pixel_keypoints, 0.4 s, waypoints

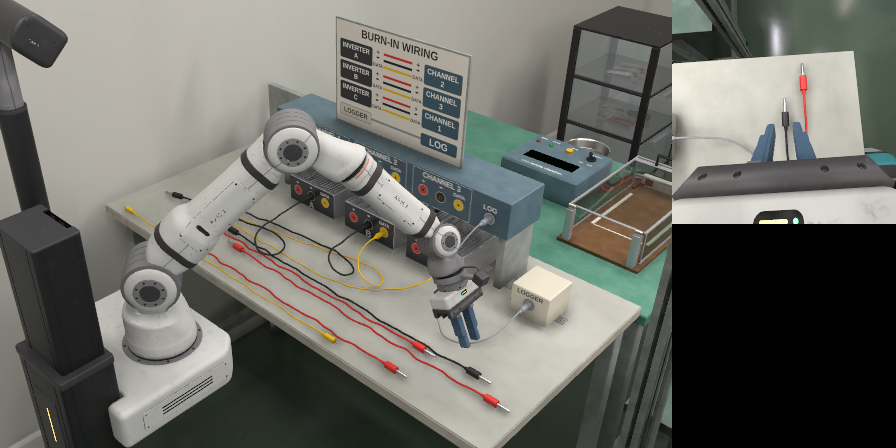R 277 237 1660, 32 92 24, -68 40 -62, 24. Camera 1173, -1 -85 -53

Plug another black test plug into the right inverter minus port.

R622614504643684502630699503
